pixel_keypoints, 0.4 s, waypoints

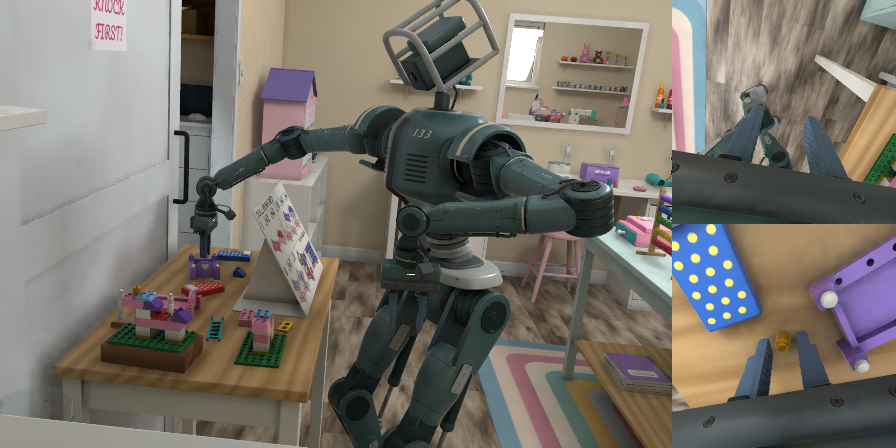R -409 89 2047, -7 97 24, -9 23 -97, 26. L 136 192 1281, -6 97 24, -100 -8 5, 42. Base. Camera 638, 8 -97 -24

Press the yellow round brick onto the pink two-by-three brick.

R370485499370540494368542506 L574558500 B500500500
